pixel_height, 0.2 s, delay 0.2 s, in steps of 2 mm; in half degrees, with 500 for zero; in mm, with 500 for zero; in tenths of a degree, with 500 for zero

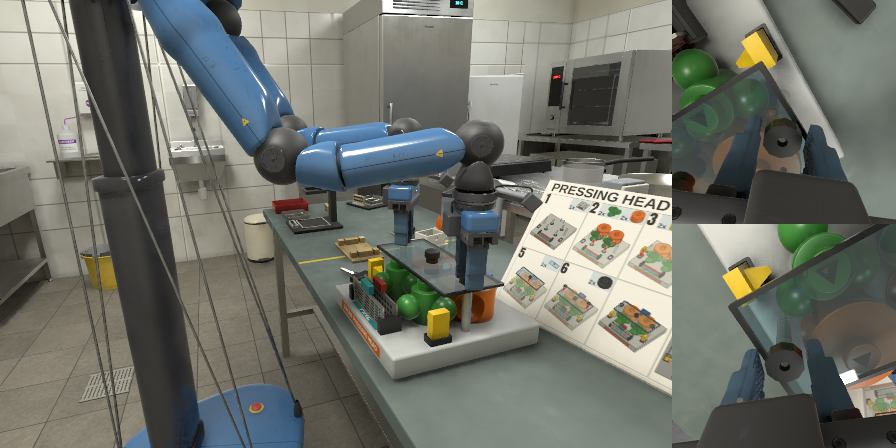R 219 279 617, 0 100 0, -2 0 100, 39. L 144 278 842, 0 100 0, 38 0 92, 39. Base. Camera 1208, -1 28 96, 100 3 0

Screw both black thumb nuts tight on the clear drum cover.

R468276464500488500505 L403236465500487500505 B500500500
